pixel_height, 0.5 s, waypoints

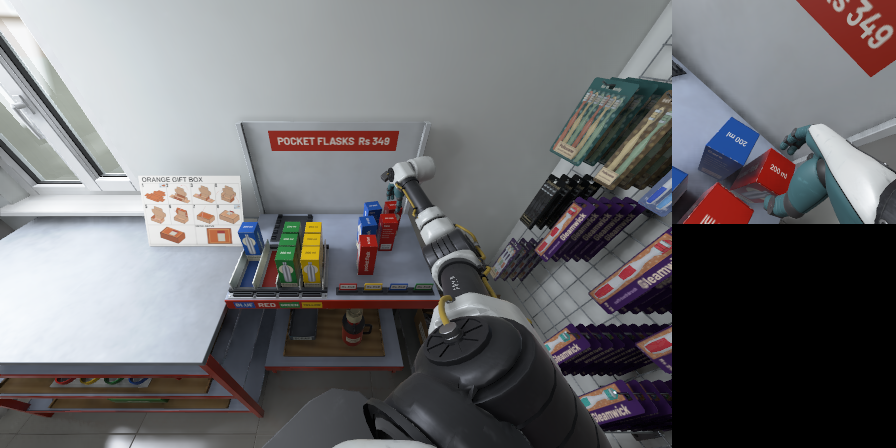R 230 515 730, 0 100 0, -13 0 99, 68, tips 15 5 124, 24 88 125, 6 88 125, -10 40 66, -21 39 59. Base. Head -40 40. Camera 674, 0 65 76, 100 0 0

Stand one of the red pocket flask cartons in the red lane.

R392206140500500500482t500509500i500490500m500490500r500500500l501500499 B500500500 E501500
